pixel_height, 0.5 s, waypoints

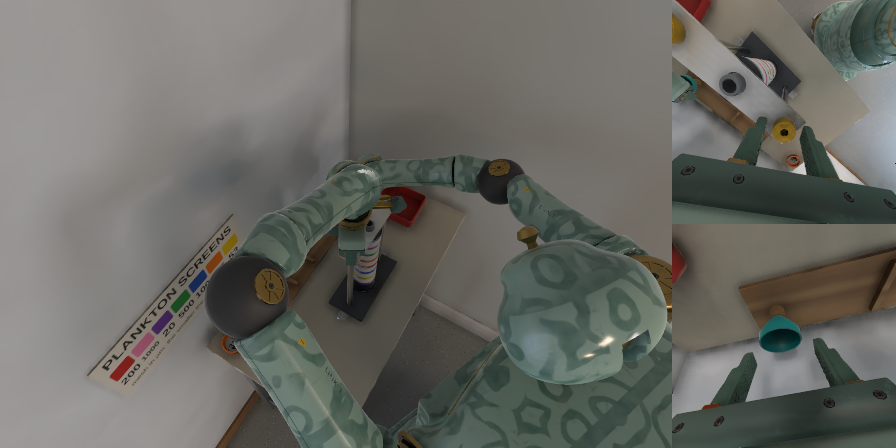R -18 956 712, -45 85 27, -52 0 -86, 72. L 21 758 438, 0 100 1, -2 1 -100, 43. Base. Camera 1051, -1 83 55, 100 1 0

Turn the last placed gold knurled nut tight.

R333199096 L350248293500513500479 B500500500
